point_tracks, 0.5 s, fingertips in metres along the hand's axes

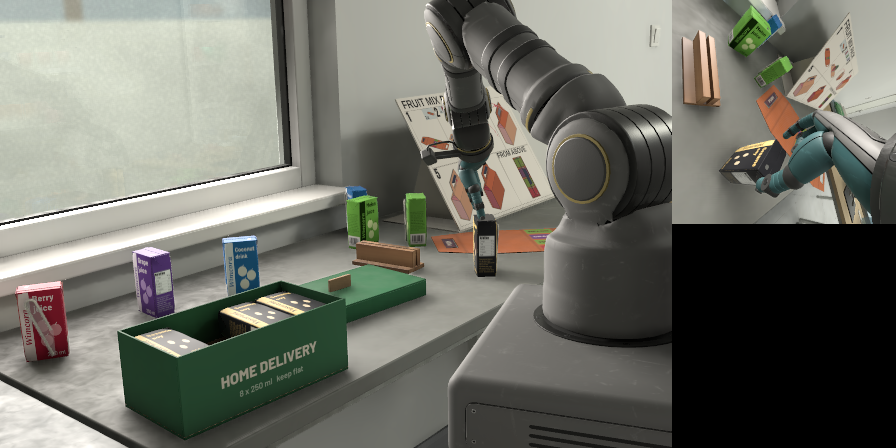R 244 -27 1368, 26 94 21, 5 -23 97, 43, tips 13 1 105, 13 77 105, 5 36 62. Base. Camera 408, -4 -97 -23
0: (460.7, 140.0, 1.343)
1: (479.2, 211.1, 1.337)
2: (474.6, 203.5, 1.399)
3 thumb: (0.013, 0.001, 0.105)
4 index: (0.013, 0.077, 0.105)
5 middle: (0.005, 0.036, 0.062)
base: (0.000, 0.000, 0.000)

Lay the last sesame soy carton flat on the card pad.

0: (460.4, 155.1, 1.349)
1: (479.1, 225.9, 1.343)
2: (474.1, 217.7, 1.405)
5 middle: (0.005, 0.037, 0.062)
